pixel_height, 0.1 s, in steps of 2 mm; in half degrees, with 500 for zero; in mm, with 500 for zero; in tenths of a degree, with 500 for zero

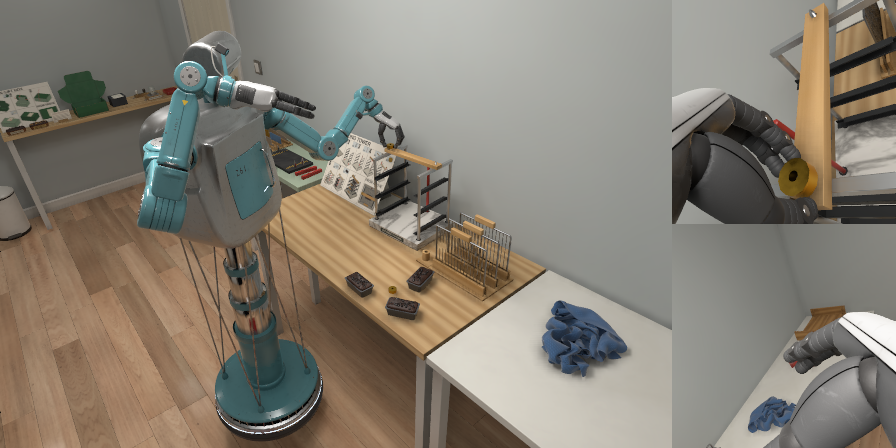R -122 322 1045, 64 49 59, 68 -1 -73, 96, tips 15 -12 123, 21 106 124, 4 106 125. L 166 746 1803, 1 100 0, -95 1 31, 30, tips 16 -25 124, 24 -70 125, 7 -69 125. Base. Camera 1871, -4 52 85, 100 8 0

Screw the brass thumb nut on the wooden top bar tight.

R292105775 L390143563500454500501t499501500i500501500m500499500 B500500500
